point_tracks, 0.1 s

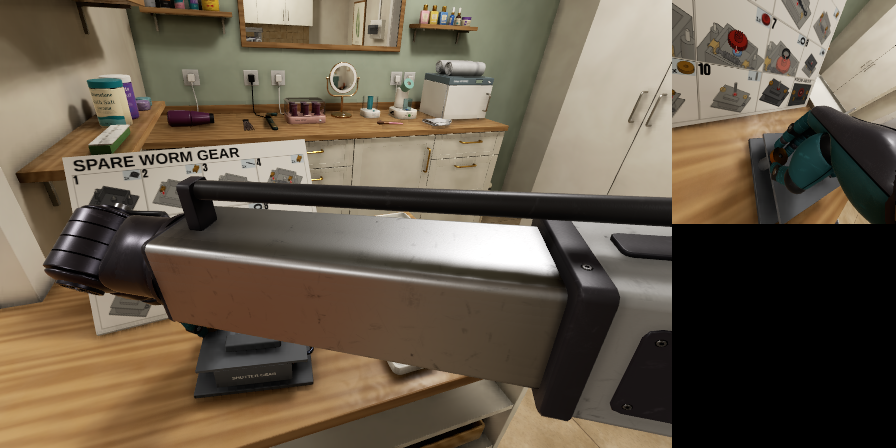R -191 149 508, -5 87 50, 53 -40 75, 17, tips 15 30 122, 24 63 123, 6 61 123, -8 29 65, -17 31 56. Base. Camera 1297, 4 -87 -50
0: (198.8, 256.5, 0.449)
1: (200.6, 327.8, 0.494)
2: (220.3, 312.8, 0.522)
3: (0.015, 0.030, 0.122)
4: (0.024, 0.063, 0.123)
5: (0.006, 0.061, 0.123)
6: (-0.008, 0.029, 0.065)
7: (-0.017, 0.031, 0.056)
base: (0.000, 0.000, 0.000)

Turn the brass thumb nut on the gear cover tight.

0: (197.3, 256.0, 0.449)
1: (202.9, 322.5, 0.503)
2: (218.0, 316.9, 0.514)
3: (0.017, 0.041, 0.118)
4: (0.023, 0.056, 0.121)
5: (0.006, 0.055, 0.121)
6: (-0.009, 0.029, 0.064)
7: (-0.017, 0.031, 0.057)
